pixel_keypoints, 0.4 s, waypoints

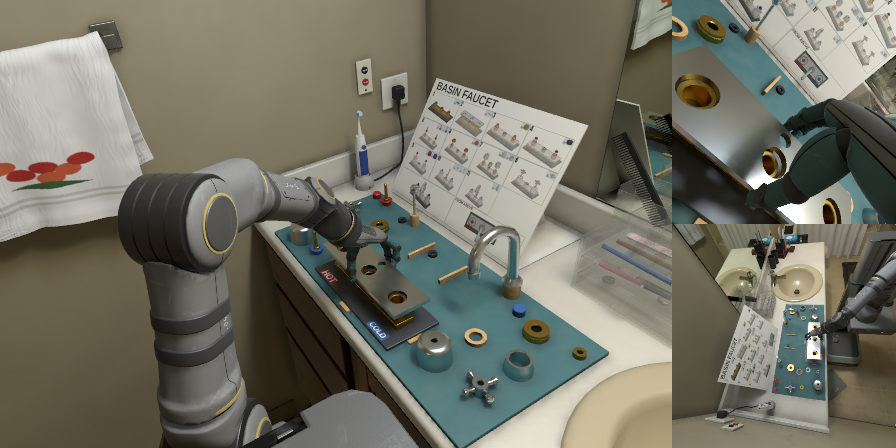R 66 82 892, 10 83 54, 87 -34 35, 68, tips 13 0 104, 17 80 105, 3 81 105. Base. Camera 630, -11 -83 -54

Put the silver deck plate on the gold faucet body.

R531492508518584510551562504t500522499i500485501m500493500 B500500500
